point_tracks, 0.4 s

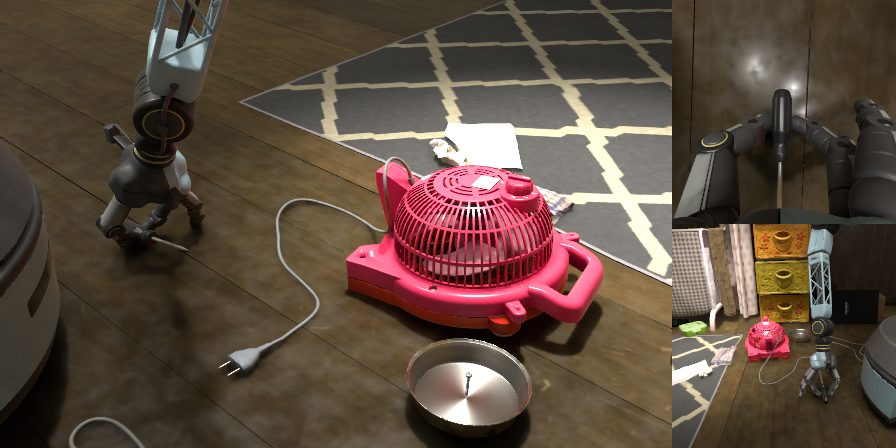R -315 8 1253, -31 61 73, 68 -39 62, 19, tips 0 -26 175, 30 100 175, 0 17 177, -30 95 176. Camera 707, 1 -85 -53
0: (147.7, 178.9, 1.166)
1: (126.9, 233.0, 1.241)
2: (147.4, 223.4, 1.266)
3: (0.000, -0.026, 0.175)
4: (0.030, 0.100, 0.175)
5: (0.000, 0.017, 0.177)
6: (-0.030, 0.095, 0.176)

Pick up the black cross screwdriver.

0: (148.0, 180.8, 1.168)
1: (126.5, 235.1, 1.242)
2: (148.3, 224.9, 1.267)
3: (0.000, -0.027, 0.175)
4: (0.030, 0.099, 0.175)
